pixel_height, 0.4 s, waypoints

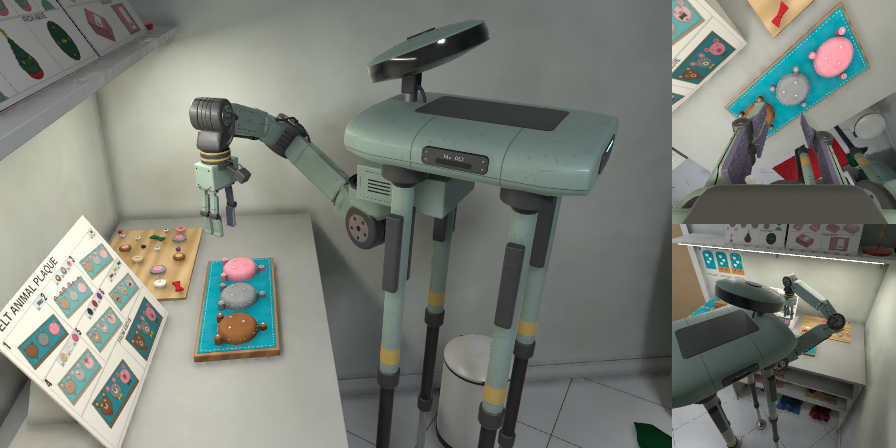R -251 520 1104, 1 100 0, 52 0 85, 44. Base. Camera 752, 0 43 90, 100 -1 0

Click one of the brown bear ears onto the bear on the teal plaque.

R197227167500500501500 B500500500
